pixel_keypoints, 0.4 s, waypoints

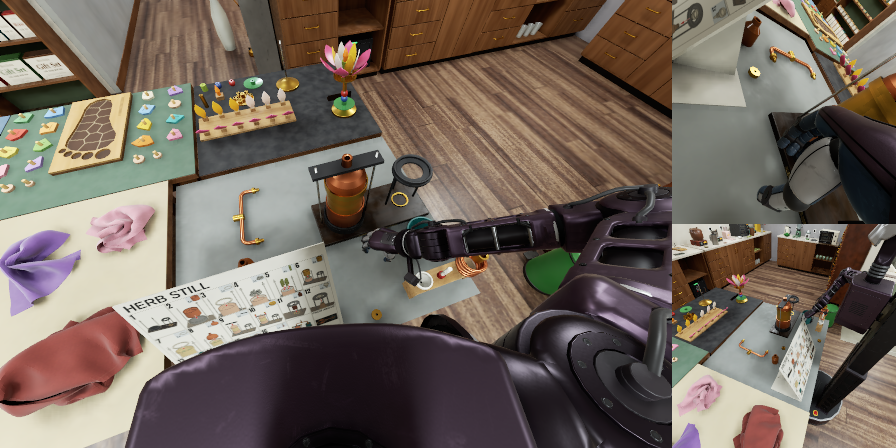R 113 83 623, 2 45 89, -86 -44 24, 44, tips 13 11 104, 18 68 105, 4 68 105, -10 68 102, -23 70 92. Base. Camera 713, 0 -47 -88

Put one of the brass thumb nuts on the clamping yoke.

R550622502553634507530627492t500500500i500500500m500499500r500500500l500500500 B500500500
